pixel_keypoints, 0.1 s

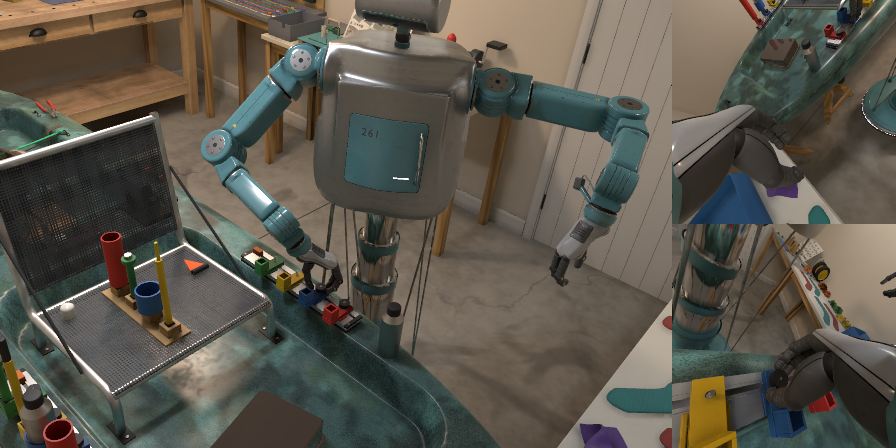R -40 160 1622, -7 83 55, 100 5 6, 29, tips 16 24 124, 25 67 125, 7 69 126. L 512 102 1382, 19 70 69, 77 -54 34, 40, tips 15 -19 124, 24 -74 125, 6 -74 126. Base. Camera 1066, 6 -83 -55

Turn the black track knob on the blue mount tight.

R487535499474595493493587507t499501500i499502500m500501499 L735512500739558499723579501t500499500i500500500m500501500 B500500500
